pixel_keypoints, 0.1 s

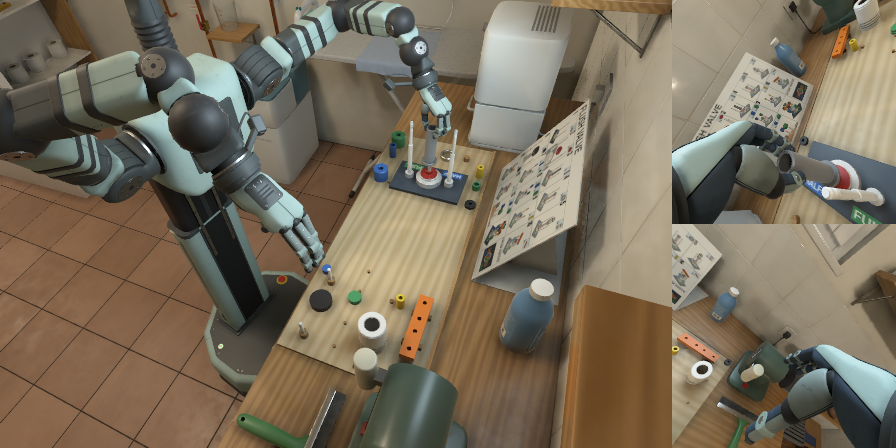R -65 24 609, 9 66 75, 80 40 -45, 81, tips 13 -10 103, 18 89 104, 3 90 105, -11 90 102. L 250 -240 1098, 7 65 76, -61 -57 55, 22, tips 13 -20 104, 20 -55 105, 5 -55 105, -8 -36 47. Base. Camera 883, -9 -66 -75

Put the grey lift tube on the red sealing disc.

R438432500429503500482546500 L600301505591359501599366508t502480494i498510497m500510496r500500500 B500500500
